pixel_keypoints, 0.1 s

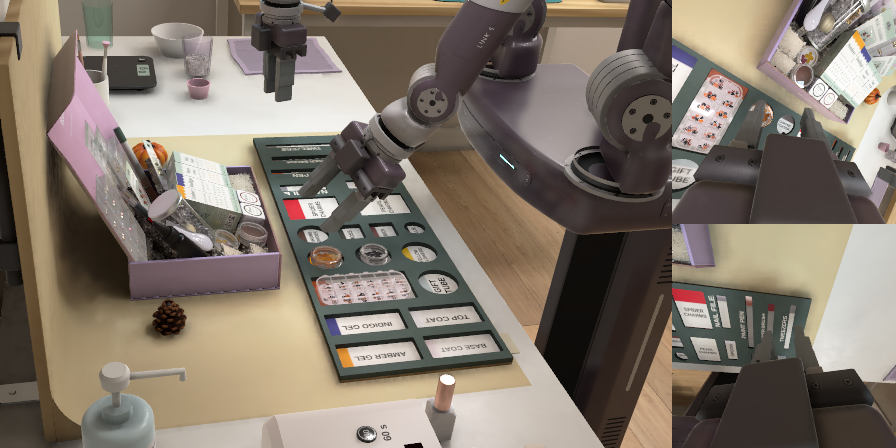R -99 -229 1393, -8 84 53, -52 -49 70, 30. L -20 -24 1129, -64 63 44, -48 -78 41, 52. Base. Camera 674, 9 -85 -52

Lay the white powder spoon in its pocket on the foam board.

R444196500 L544392496465432489489498498 B500500500
